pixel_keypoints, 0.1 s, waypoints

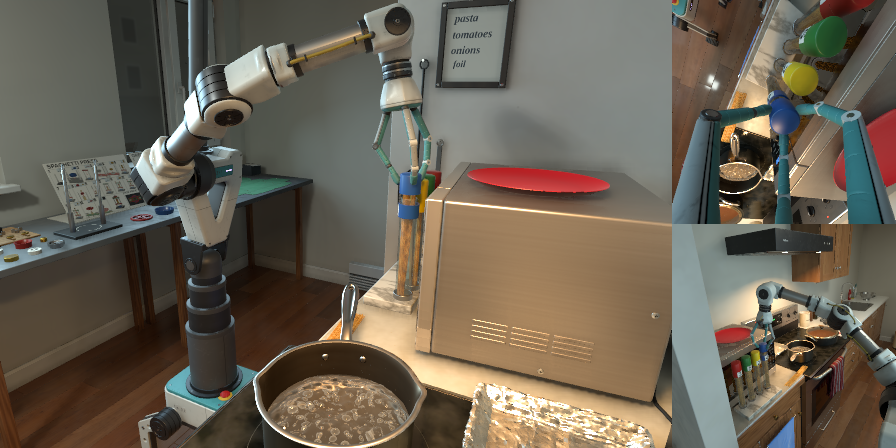R 158 -97 906, 16 97 20, 88 -5 -47, 40, tips 0 -27 199, 23 13 199, -23 13 199. Base. Camera 1384, 2 -96 -29

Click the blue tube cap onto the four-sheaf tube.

R565352504563438500583435507t500510498i486491495m513493497 B500500500
